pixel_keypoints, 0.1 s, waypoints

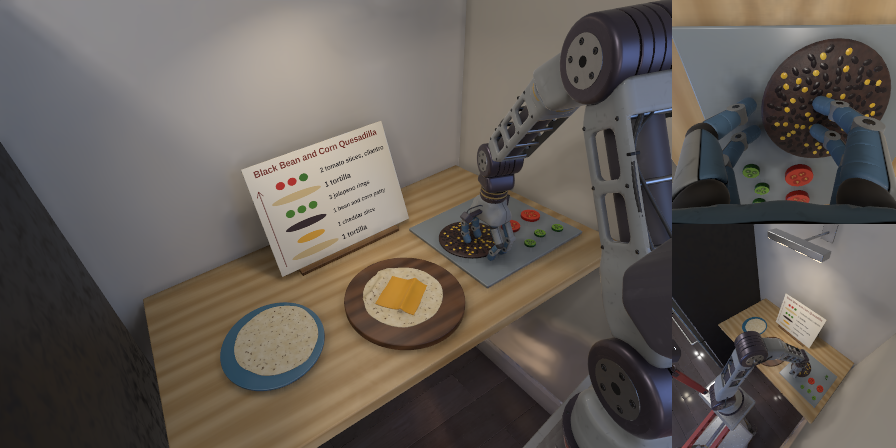R 386 52 1010, 11 78 62, -49 -50 71, 62, tips 19 -38 147, 18 40 146, -18 40 146, -18 -38 147. Camera 698, -14 -81 -57

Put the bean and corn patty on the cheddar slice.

R673489450678559453654535451t500500500i500497500m500496501r500500500
